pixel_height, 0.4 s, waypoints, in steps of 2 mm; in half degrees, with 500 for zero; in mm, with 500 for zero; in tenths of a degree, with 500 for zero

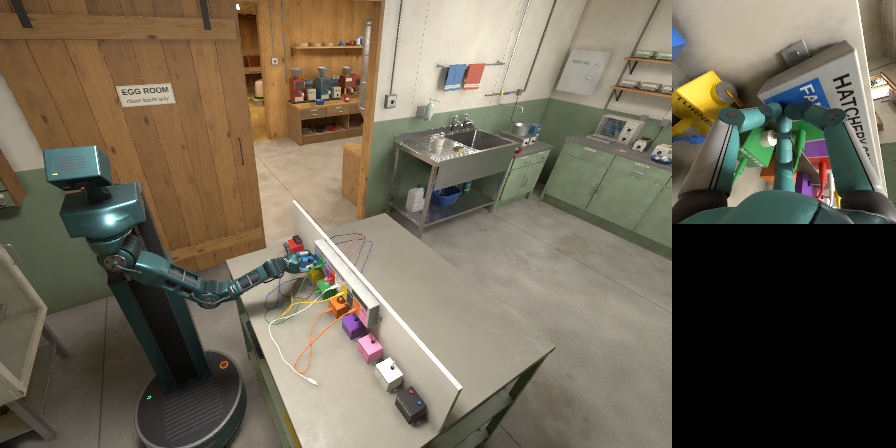R -69 922 1068, 84 25 48, 54 -48 -69, 0, tips 0 -12 151, 9 5 149, -2 1 150. Base. Camera 1943, 2 56 83, 100 -3 0

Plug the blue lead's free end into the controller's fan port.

R315259511500500500500t500504502i500500503m499501503 B500500500
